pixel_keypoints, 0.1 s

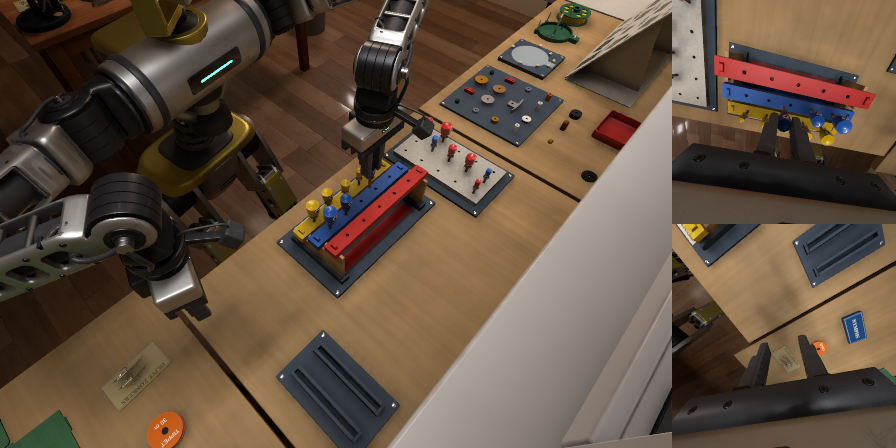R -198 105 542, 2 56 83, 47 73 -50, 40. L 66 -108 720, 2 56 83, -70 60 -38, 17. Base. Camera 1527, -2 -56 -83

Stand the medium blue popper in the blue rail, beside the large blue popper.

R327547501 L530354519521433518531420514 B500500500
